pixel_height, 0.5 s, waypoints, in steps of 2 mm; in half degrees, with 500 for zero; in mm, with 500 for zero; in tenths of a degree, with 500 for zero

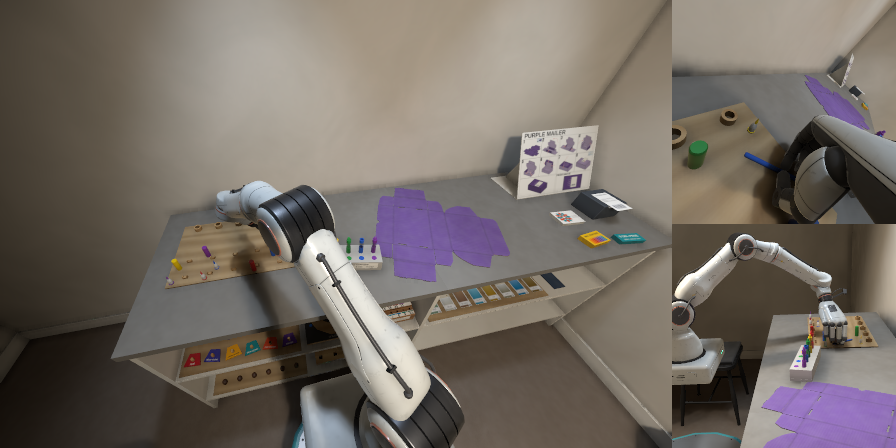R -205 714 642, -1 100 0, 85 0 52, 0, tips 24 55 155, 26 78 157, 9 62 105, -14 57 94, -30 55 84. Base. Camera 1519, 0 69 72, 100 0 0

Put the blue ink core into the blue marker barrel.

R283240407500500500500t501503498i501495497m500500493r500500494l501502494 B500500500
